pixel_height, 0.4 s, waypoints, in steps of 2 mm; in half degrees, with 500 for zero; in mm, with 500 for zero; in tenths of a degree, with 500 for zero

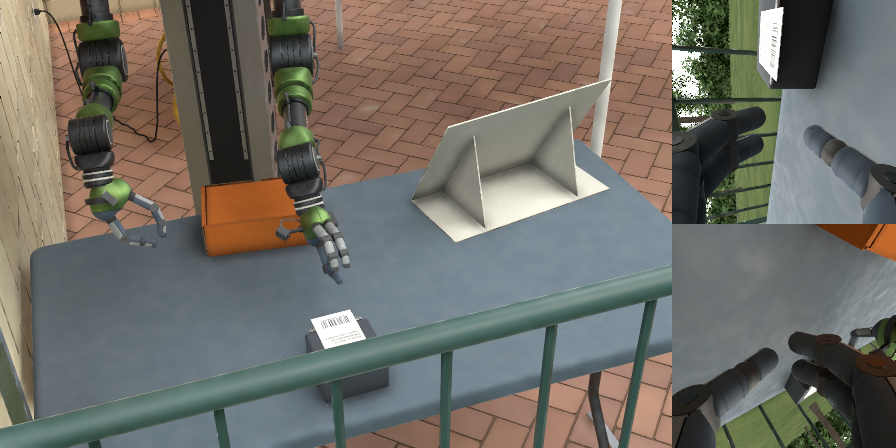R -416 1013 1456, 69 71 -17, 66 -52 54, 8, tips 0 -13 146, 12 12 147, -12 12 146. L -49 1041 1357, 36 31 -88, -11 95 29, 28, tips 0 23 146, 12 -22 147, -12 -22 147. Base. Camera 1876, -3 57 82, 100 5 0

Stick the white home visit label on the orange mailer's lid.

R154233433500500500499t500500499i500500500m500500500 L337266419500500500501t500501500i500499500m500500500 B518494460
